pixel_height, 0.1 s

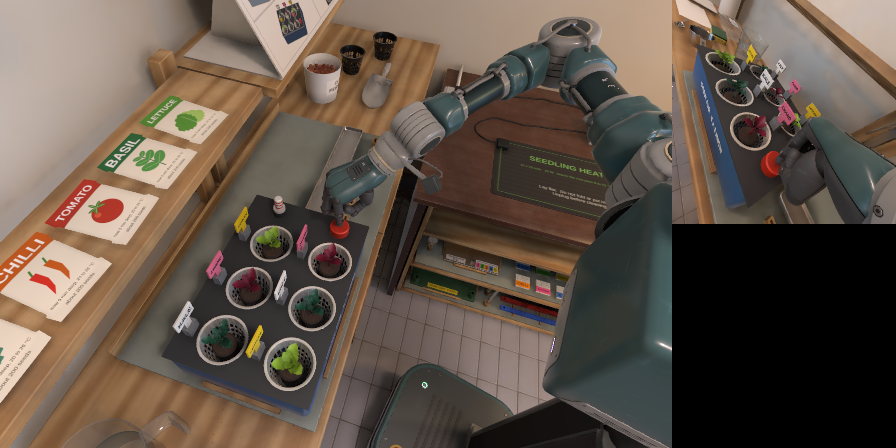R 36 594 439, -16 99 -6, -92 -17 -37, 0, tips 21 44 80, 17 48 125, 6 44 75, -10 40 66, -23 38 59. Base. Camera 731, 4 81 59, 100 -5 0

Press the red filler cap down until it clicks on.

R339222128500500500500t500500500i500500500m500499500r500500500l500500500 B500500500
